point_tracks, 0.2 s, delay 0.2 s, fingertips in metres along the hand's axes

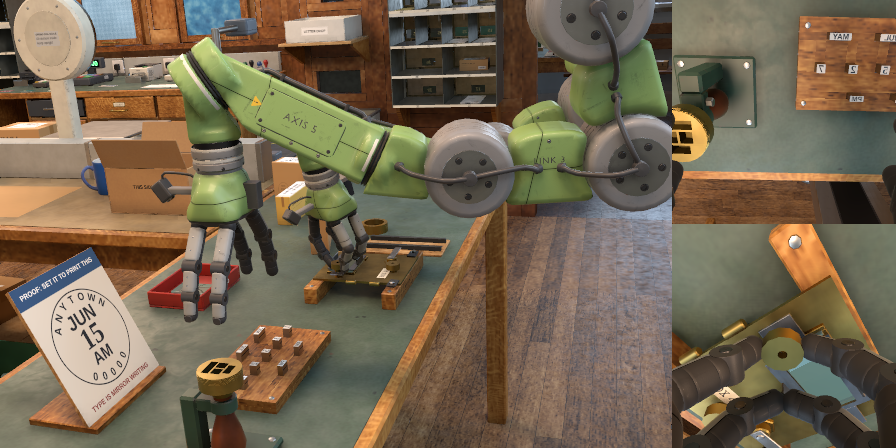R 15 60 1364, 25 87 42, -63 -19 75, 19, tips 18 -18 146, 18 17 146, -18 6 142, -18 -7 143. L -125 77 944, 7 95 30, 33 -31 89, 126, tips 18 74 147, 18 -74 147, -18 -74 147, -18 74 147. Base. Camera 535, -7 -95 -30
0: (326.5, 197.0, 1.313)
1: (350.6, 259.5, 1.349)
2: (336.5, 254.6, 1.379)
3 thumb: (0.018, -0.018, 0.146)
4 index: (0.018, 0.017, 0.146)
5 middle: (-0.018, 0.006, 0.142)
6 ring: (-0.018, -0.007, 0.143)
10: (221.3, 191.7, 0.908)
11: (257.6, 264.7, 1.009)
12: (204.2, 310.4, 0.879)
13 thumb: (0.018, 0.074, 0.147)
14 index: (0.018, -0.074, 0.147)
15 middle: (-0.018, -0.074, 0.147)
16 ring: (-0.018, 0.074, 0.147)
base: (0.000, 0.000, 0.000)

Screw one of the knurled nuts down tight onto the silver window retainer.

0: (331.4, 196.4, 1.309)
1: (350.7, 255.2, 1.366)
2: (325.6, 255.9, 1.372)
3 thumb: (0.018, -0.022, 0.146)
4 index: (0.018, 0.020, 0.146)
5 middle: (-0.018, 0.009, 0.143)
6 ring: (-0.018, -0.011, 0.143)
10: (221.5, 191.4, 0.908)
11: (257.7, 264.5, 1.009)
12: (204.3, 310.1, 0.879)
